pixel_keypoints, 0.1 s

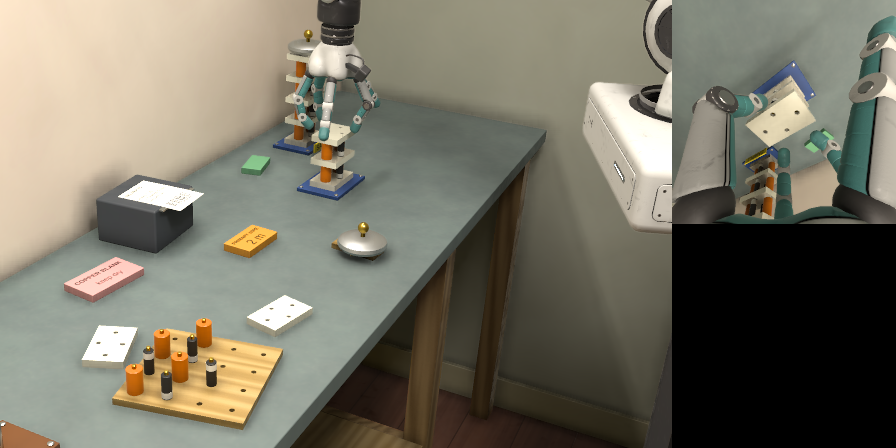R -6 -190 1670, -5 90 43, -90 -23 38, 71, tips 0 -43 146, 112 -36 130, 25 35 146, -26 35 146, -111 -36 130. Camera 673, 5 -90 -43

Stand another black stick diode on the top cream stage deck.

R495249479513353480472340479t500504500i501500499m497496500r503496500l499499499
